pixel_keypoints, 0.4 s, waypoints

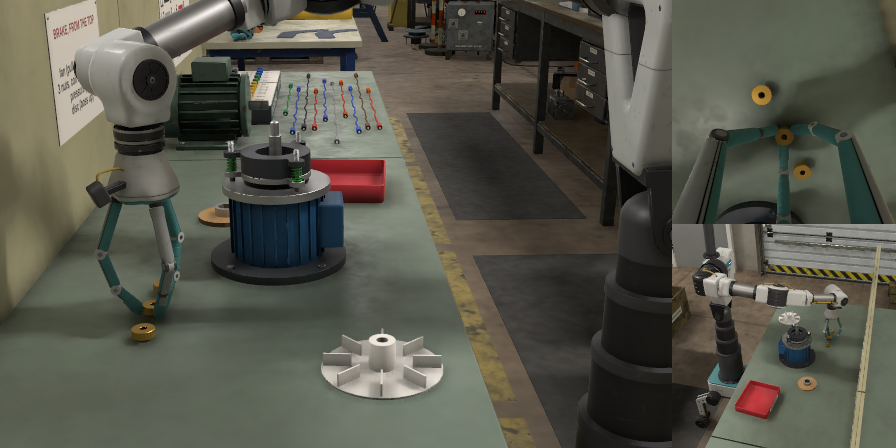R -232 103 1096, 1 94 33, -57 -27 78, 22, tips 0 -16 199, 15 9 199, -16 9 200. Base. Camera 466, -1 -95 -32

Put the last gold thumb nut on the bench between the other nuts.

R310487500325629498310610502t500499500i501500500m499500500 B500500500
